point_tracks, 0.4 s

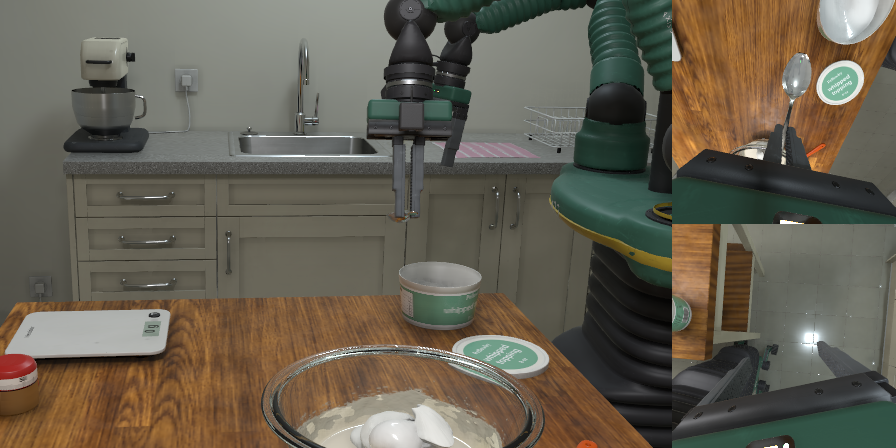R 197 -141 1729, -21 96 16, -42 -24 87, 110. L 96 -20 1127, -2 100 -5, 100 2 1, 8. Base. Camera 1401, 3 -97 -26
0: (444.7, 96.9, 1.710)
1: (448.1, 160.0, 1.672)
2: (415.0, 149.4, 1.786)
10: (407.7, 119.3, 1.133)
11: (416.9, 208.3, 1.127)
12: (395.7, 207.9, 1.126)
base: (0.000, 0.000, 0.000)

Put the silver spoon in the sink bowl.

0: (444.7, 96.9, 1.710)
1: (448.0, 160.1, 1.673)
2: (415.0, 149.4, 1.786)
10: (409.6, 110.9, 1.211)
11: (413.3, 193.6, 1.232)
12: (399.7, 193.3, 1.232)
